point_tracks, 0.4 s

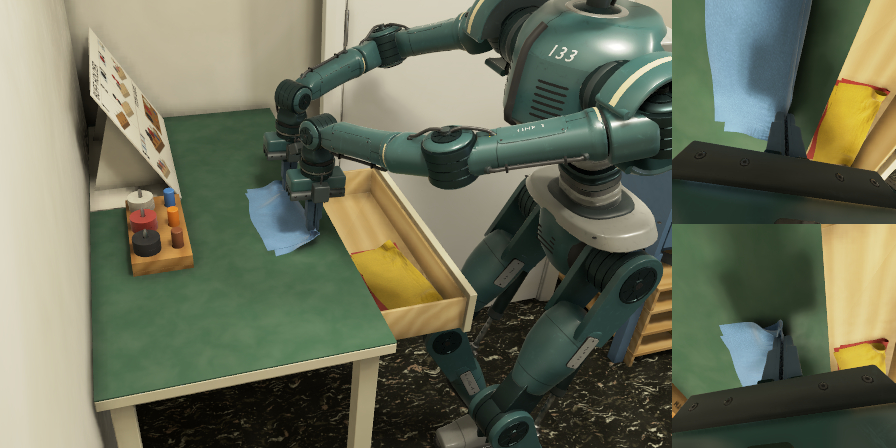R -107 -91 1529, -8 84 54, 95 -9 29, 2. L -48 -1 1395, -8 83 55, 95 -10 29, 2. Base. Camera 1583, 4 -83 -55
0: (290.0, 134.1, 1.464)
1: (282.7, 182.9, 1.526)
2: (292.2, 182.1, 1.532)
10: (315.4, 171.7, 1.329)
11: (316.5, 222.2, 1.398)
12: (306.3, 223.3, 1.392)
base: (0.000, 0.000, 0.000)

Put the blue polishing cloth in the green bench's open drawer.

0: (290.9, 119.3, 1.443)
1: (284.0, 169.2, 1.505)
2: (292.8, 168.6, 1.511)
10: (316.9, 155.7, 1.309)
11: (317.7, 208.2, 1.376)
12: (308.2, 209.1, 1.370)
